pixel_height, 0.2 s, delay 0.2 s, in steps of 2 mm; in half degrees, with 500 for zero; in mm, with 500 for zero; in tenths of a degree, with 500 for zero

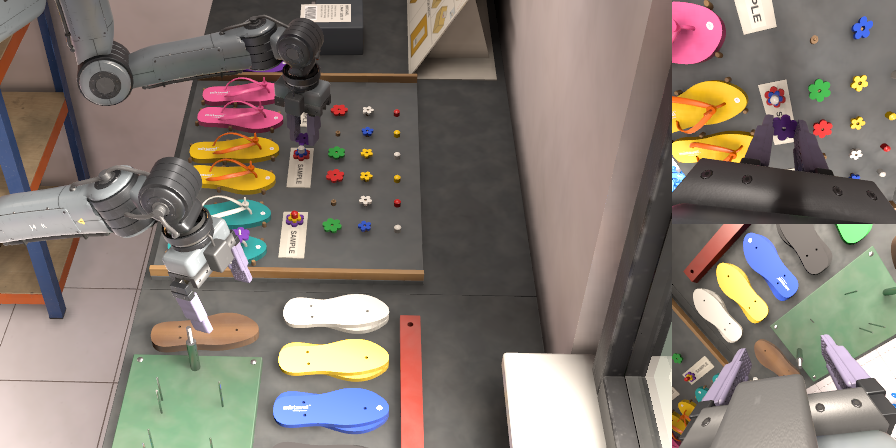R -183 1075 983, 24 97 -5, -49 8 -87, 94. L -79 1194 1515, 0 100 0, 91 0 -41, 29. Base. Camera 2080, -1 69 73, 100 1 0

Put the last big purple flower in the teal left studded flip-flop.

R221297502 L277155446500482500495 B500500500
